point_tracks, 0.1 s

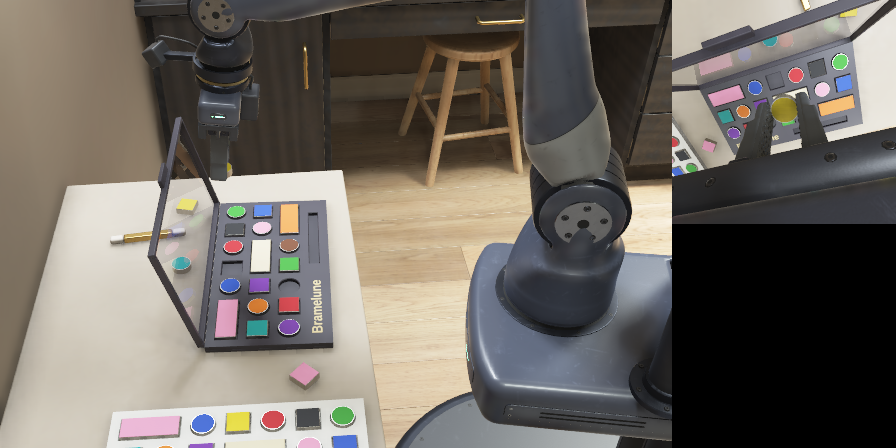R -150 -79 1047, -11 76 64, -3 -65 76, 26. Base. Camera 781, -1 -77 -64
0: (221.1, 80.6, 0.971)
1: (217.5, 172.6, 1.030)
2: (220.2, 151.7, 1.065)
base: (0.000, 0.000, 0.000)

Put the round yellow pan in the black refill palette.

0: (246.0, 115.7, 0.980)
1: (241.4, 203.8, 1.041)
2: (243.1, 184.3, 1.072)
